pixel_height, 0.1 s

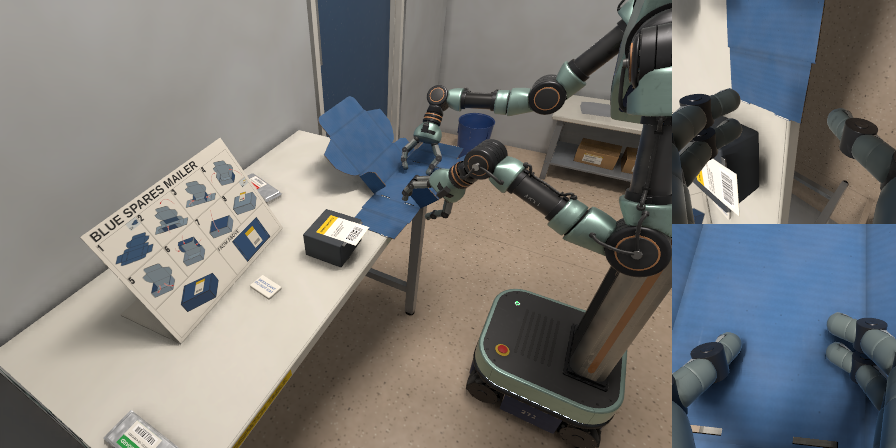R 228 727 1135, -33 74 -58, -91 -10 40, 59, tips 0 -39 146, 12 37 147, -12 38 147. L 180 649 834, -48 79 39, 68 61 -40, 61, tips 0 40 146, 12 -38 146, -12 -38 146. Base. Camera 750, -4 64 76, 100 6 0

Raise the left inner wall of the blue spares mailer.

R417169013501500501501t500499500m500500500 L424212089500495518501t500500500i500500500m500500500 B500500500
